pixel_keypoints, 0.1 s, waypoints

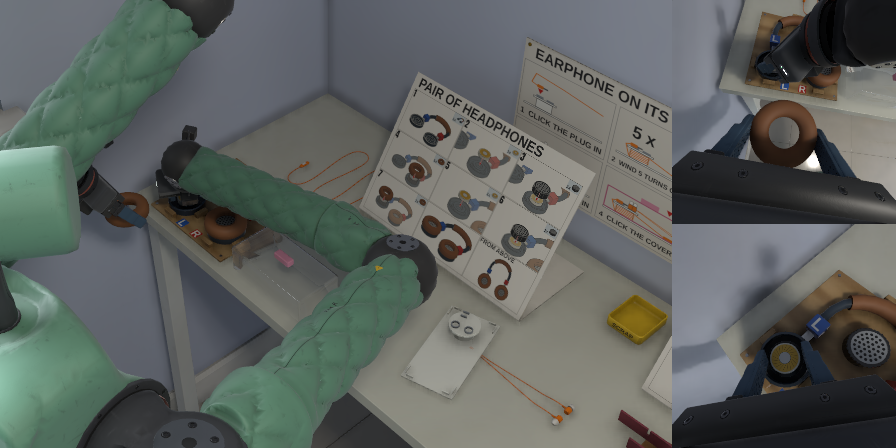R -301 -63 2001, -13 22 97, 97 -15 17, 47. L -391 -28 1849, 44 37 82, 64 51 -57, 79. Camera 1324, 1 -75 -67

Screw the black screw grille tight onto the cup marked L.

R352416494335444494370437494 L250437500304494501278459499
